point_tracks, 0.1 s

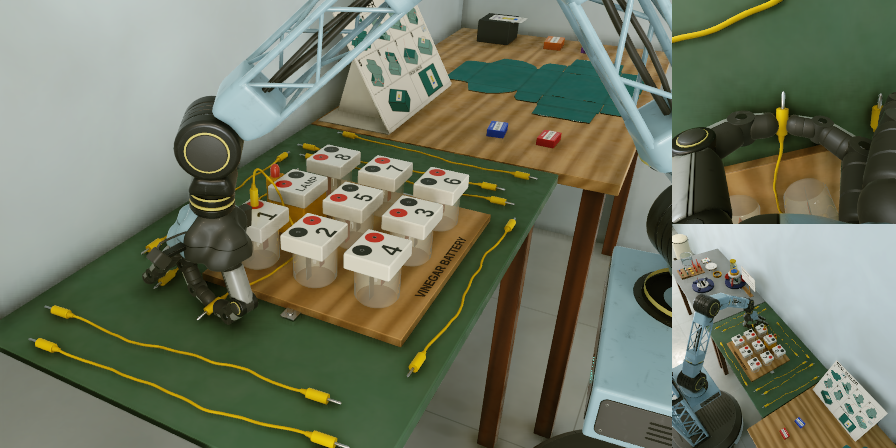R -179 122 980, -9 82 56, -73 -44 52, 7, tips 0 -18 157, 30 115 165, 0 12 159, -30 117 163. Base. Camera 598, 0 -87 -50
0: (211.8, 239.6, 0.913)
1: (218.6, 310.5, 0.974)
2: (207.0, 301.4, 0.987)
3: (0.000, -0.018, 0.157)
4: (0.030, 0.115, 0.165)
5: (0.000, 0.012, 0.159)
6: (-0.030, 0.117, 0.163)
base: (0.000, 0.000, 0.000)

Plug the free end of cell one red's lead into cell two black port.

0: (211.3, 236.0, 0.910)
1: (216.7, 306.2, 0.972)
2: (208.0, 299.4, 0.983)
3: (0.000, -0.010, 0.154)
4: (0.030, 0.110, 0.168)
5: (0.000, 0.000, 0.153)
6: (-0.030, 0.109, 0.169)
